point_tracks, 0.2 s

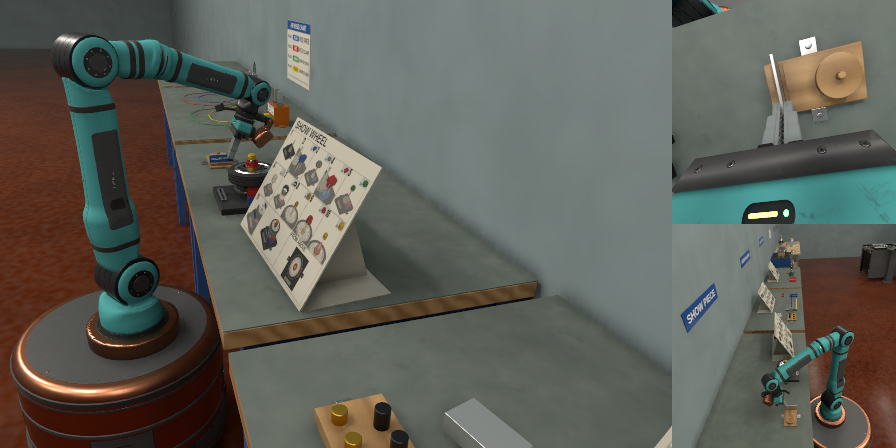R -348 -230 1732, -39 89 25, -33 -39 86, 3. Base. Camera 535, 4 -92 -40
0: (242.2, 119.7, 1.701)
1: (230.4, 154.6, 1.722)
2: (229.3, 152.7, 1.742)
base: (0.000, 0.000, 0.000)

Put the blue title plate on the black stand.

0: (242.1, 114.5, 1.695)
1: (230.2, 149.5, 1.717)
2: (229.3, 147.9, 1.734)
